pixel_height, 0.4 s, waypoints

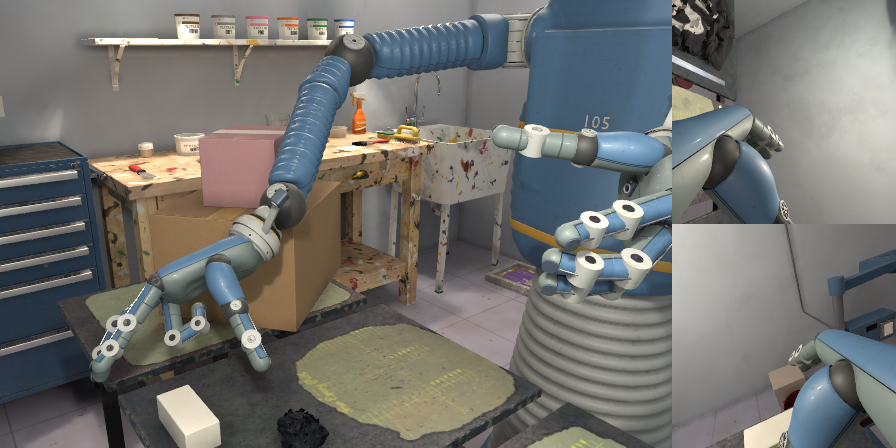R -224 435 707, 4 71 -71, -100 0 -6, 154, tips 27 -37 189, 39 189 189, 7 199 193, -19 69 90. L 210 135 562, -99 -8 -12, -8 -40 91, 154, tips 26 17 196, 37 -167 199, 7 -168 200, -22 -169 194. Camera 524, 0 30 95, 100 0 0

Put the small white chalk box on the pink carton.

R182371079500500500500t499526509i502475509m504462506r500495517 L538184389t500500500
